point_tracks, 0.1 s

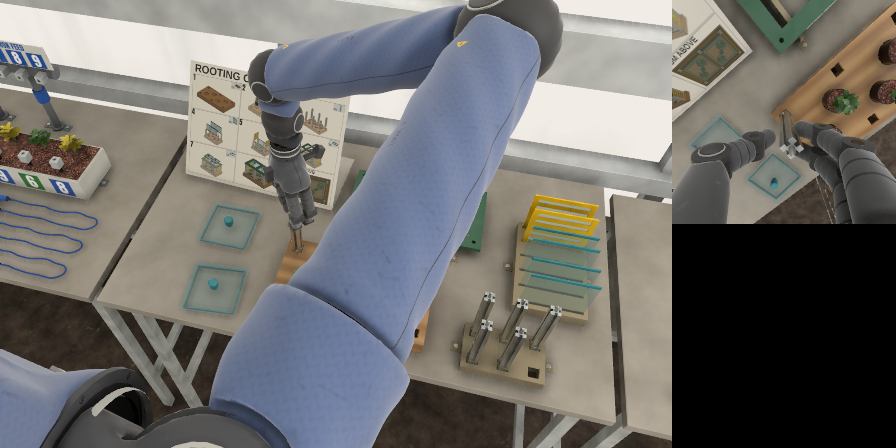R -94 -26 1217, 1 64 77, 50 66 -56, 22, tips 0 -22 177, 15 22 178, -15 23 178. Base. Camera 1111, -1 -61 -79
0: (287.5, 172.1, 1.125)
1: (287.4, 204.9, 1.229)
2: (296.3, 217.5, 1.205)
3: (0.000, -0.022, 0.177)
4: (0.015, 0.022, 0.178)
5: (-0.015, 0.023, 0.178)
base: (0.000, 0.000, 0.000)

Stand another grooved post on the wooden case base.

0: (287.5, 172.1, 1.124)
1: (286.7, 203.7, 1.230)
2: (297.1, 218.5, 1.202)
3: (0.000, -0.027, 0.177)
4: (0.015, 0.025, 0.178)
5: (-0.015, 0.025, 0.178)
